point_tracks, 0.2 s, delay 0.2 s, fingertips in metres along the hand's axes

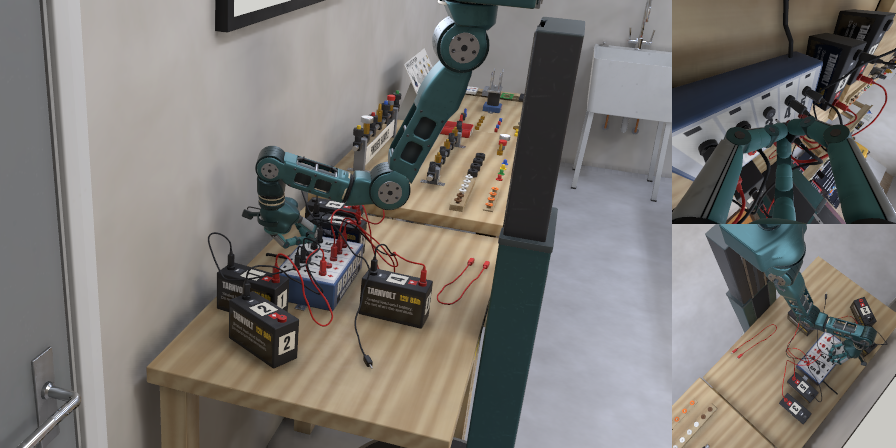R -75 33 1870, 48 48 73, 63 -77 9, 5, tips 0 -4 150, 12 7 151, -12 7 151. Base. Camera 888, 6 -92 -39
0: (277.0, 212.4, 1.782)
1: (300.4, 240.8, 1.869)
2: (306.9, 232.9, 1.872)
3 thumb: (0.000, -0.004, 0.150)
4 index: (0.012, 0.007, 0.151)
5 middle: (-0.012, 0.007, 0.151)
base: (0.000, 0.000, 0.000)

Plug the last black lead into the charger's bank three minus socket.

0: (277.8, 216.4, 1.790)
1: (300.9, 245.2, 1.876)
2: (306.3, 239.0, 1.878)
3 thumb: (0.000, -0.005, 0.150)
4 index: (-0.006, 0.004, 0.142)
5 middle: (0.006, 0.003, 0.141)
